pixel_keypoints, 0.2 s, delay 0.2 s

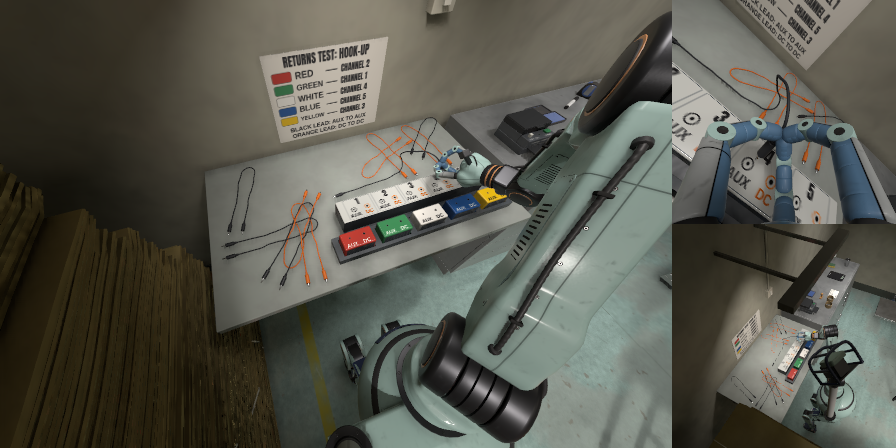R 329 -195 711, -49 -43 76, 81 -54 22, 0, tips 0 -11 134, 5 3 133, -6 3 132. Base. Camera 1503, 0 -53 -85

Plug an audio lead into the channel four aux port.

R635429521t500505496i493496495m506497496
